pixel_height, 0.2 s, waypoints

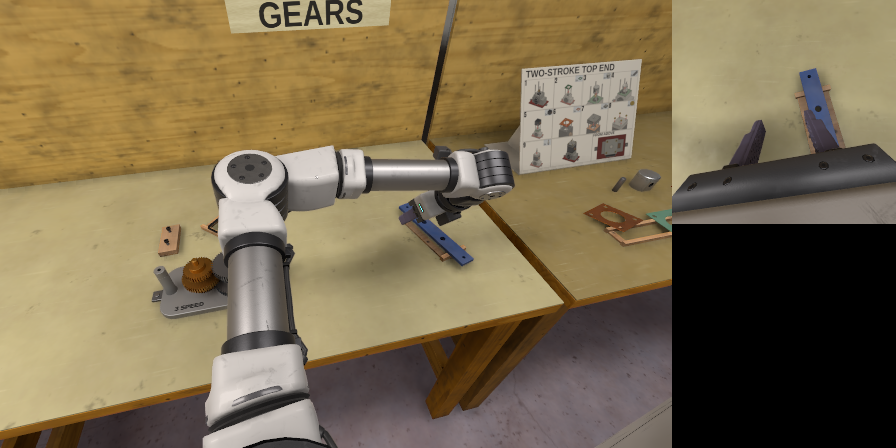R 179 465 529, -27 82 51, 88 0 47, 55. Base. Camera 555, 0 68 73, 100 0 0

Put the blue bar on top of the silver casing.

R431214079501499499500 B500500500
